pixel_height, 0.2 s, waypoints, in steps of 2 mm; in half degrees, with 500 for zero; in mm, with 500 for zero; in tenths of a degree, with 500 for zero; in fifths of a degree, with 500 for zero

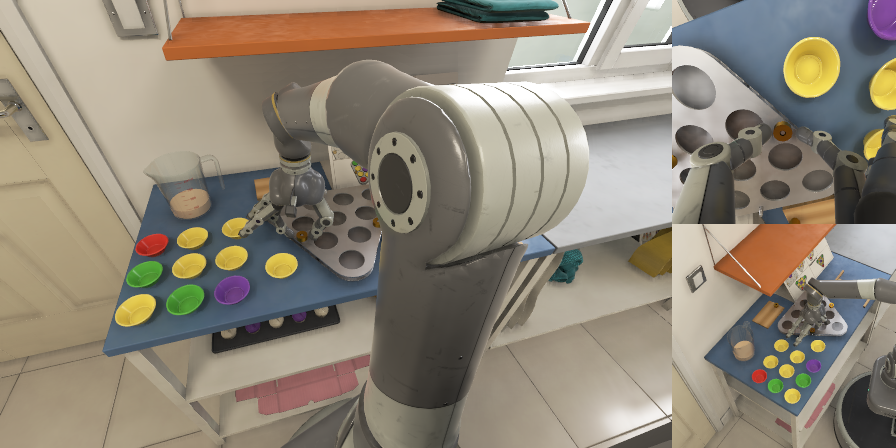R -82 491 515, -2 100 0, -100 -2 8, 32, tips 0 -29 176, 30 125 157, 0 27 178, -30 124 157. Base. Head -31 42. Camera 1299, 0 67 74, 100 0 0

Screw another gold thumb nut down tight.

R300231404500471500492t500503500i500500500m500496501r500499500 B501500500 E505499
